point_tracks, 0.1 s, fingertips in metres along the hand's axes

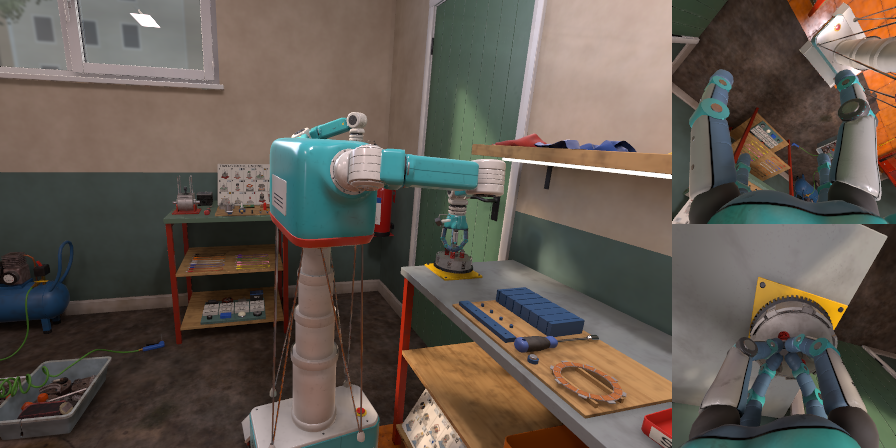R 420 87 1282, -2 97 24, 26 -23 94, 8, tips 0 -10 122, 11 0 122, 0 11 122, -11 0 122. L 85 -238 1591, -3 97 24, 36 23 -90, 126, tips 0 73 123, 73 0 123, 0 -73 123, -73 0 123. Base. Camera 482, 3 -97 -24
0: (455.9, 214.5, 1.252)
1: (452.5, 248.3, 1.269)
2: (452.1, 246.1, 1.295)
3 thumb: (0.000, -0.010, 0.122)
4 index: (0.011, 0.000, 0.122)
5 middle: (0.000, 0.011, 0.122)
6 ring: (-0.011, 0.000, 0.122)
10: (355.1, 141.8, 1.562)
11: (361.1, 171.1, 1.525)
12: (347.6, 167.9, 1.657)
13 thumb: (0.000, 0.073, 0.123)
14 index: (0.073, 0.000, 0.123)
15 middle: (0.000, -0.073, 0.123)
16 ring: (-0.073, 0.000, 0.123)
base: (0.000, 0.000, 0.000)

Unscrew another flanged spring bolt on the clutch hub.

0: (456.1, 214.1, 1.252)
1: (451.8, 248.3, 1.264)
2: (453.3, 245.4, 1.297)
3 thumb: (0.000, -0.016, 0.123)
4 index: (0.016, 0.000, 0.123)
5 middle: (0.000, 0.016, 0.123)
6 ring: (-0.016, 0.000, 0.123)
10: (355.1, 141.7, 1.562)
11: (361.0, 171.1, 1.525)
12: (347.5, 167.8, 1.657)
